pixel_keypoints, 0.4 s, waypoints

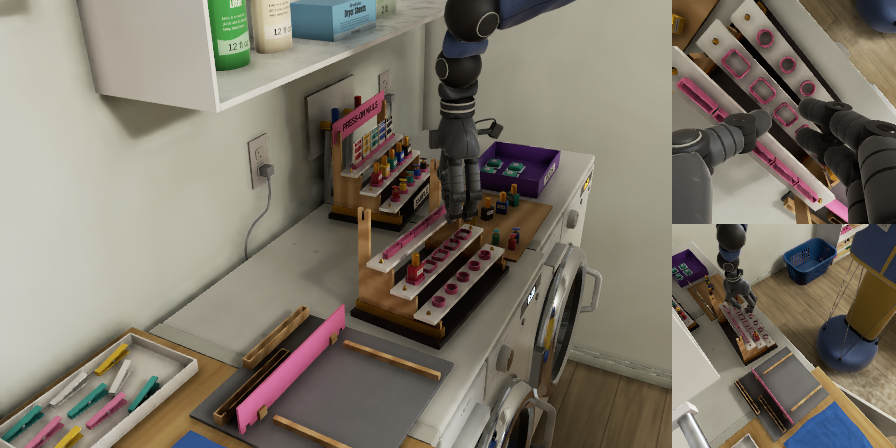R 223 -31 1201, 6 90 43, 16 42 -90, 23, tips 0 -23 176, 15 22 178, -15 22 178. Camera 720, -4 -89 -46

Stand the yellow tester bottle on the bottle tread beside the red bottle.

R642379613632456605646464616t500500500i500500499m500500500
